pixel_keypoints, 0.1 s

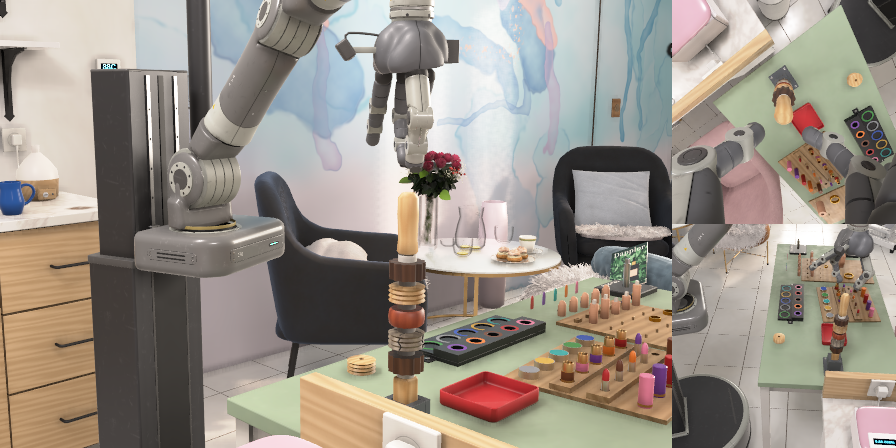R 101 -98 1083, 0 99 17, -12 -17 98, 42, tips 0 -34 176, 30 125 157, 0 31 178, -30 125 157. Base. Camera 501, 0 -99 -17

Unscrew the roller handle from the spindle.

R573270502572406504571400501t500500500i500500500m500500500r500500500 B500500500
